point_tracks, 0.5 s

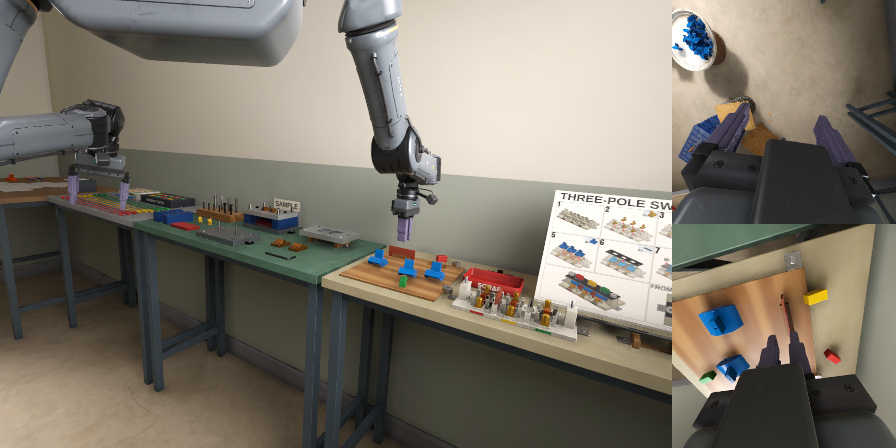R 217 41 1112, -5 98 20, 59 -14 80, 18. L -598 -57 879, -26 92 29, 89 11 44, 94. Base. Camera 334, 5 -98 -21
0: (406.4, 198.4, 1.088)
1: (400.5, 236.8, 1.097)
2: (405.6, 234.8, 1.127)
10: (100.7, 153.9, 0.844)
11: (124.1, 203.5, 0.904)
12: (70.2, 197.3, 0.854)
base: (0.000, 0.000, 0.000)

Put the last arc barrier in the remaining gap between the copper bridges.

0: (404.9, 199.8, 1.097)
1: (399.1, 237.8, 1.106)
2: (403.7, 235.7, 1.137)
10: (100.5, 153.9, 0.844)
11: (123.9, 203.5, 0.904)
12: (70.0, 197.3, 0.854)
